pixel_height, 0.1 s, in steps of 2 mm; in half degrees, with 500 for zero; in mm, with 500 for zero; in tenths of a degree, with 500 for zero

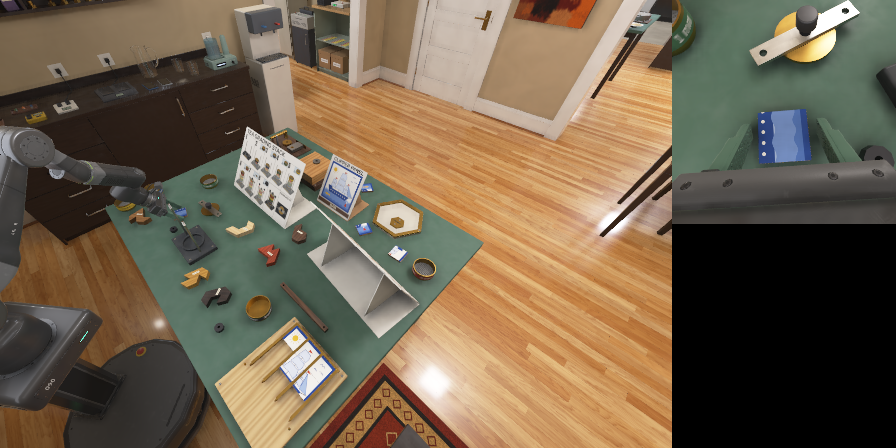R -722 890 901, 52 82 26, 45 0 -89, 74. Base. Camera 1728, -1 73 68, 100 1 0

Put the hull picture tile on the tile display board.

R178211419500500500476 B500500500
